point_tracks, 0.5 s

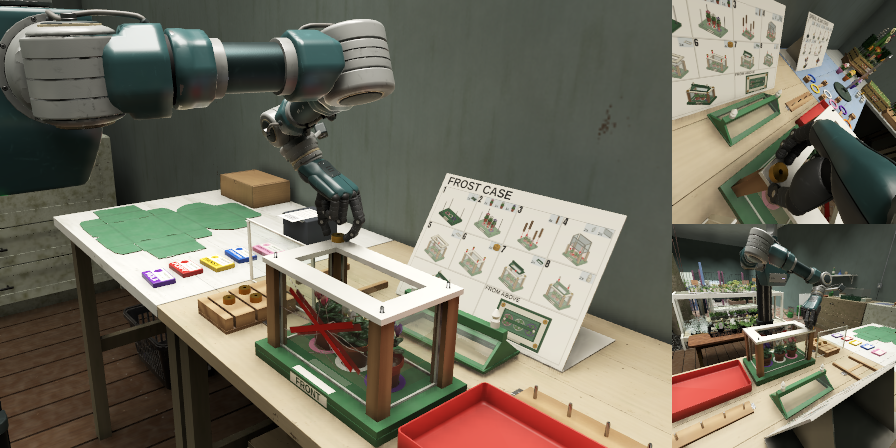R 4 13 1109, -1 95 32, 88 16 -45, 31, tips 15 24 124, 24 70 125, 6 70 125, -10 41 62, -21 39 56. Base. Camera 565, 1 -95 -30
0: (337.9, 167.4, 1.071)
1: (325.3, 227.7, 1.121)
2: (349.3, 232.2, 1.098)
3: (0.015, 0.024, 0.124)
4: (0.024, 0.070, 0.125)
5: (0.006, 0.070, 0.125)
6: (-0.010, 0.041, 0.062)
7: (-0.021, 0.039, 0.056)
base: (0.000, 0.000, 0.000)

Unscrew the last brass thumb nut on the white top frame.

0: (337.3, 167.9, 1.071)
1: (337.2, 226.3, 1.133)
2: (335.5, 235.1, 1.084)
3: (0.015, 0.023, 0.124)
6: (-0.010, 0.040, 0.065)
7: (-0.021, 0.040, 0.058)
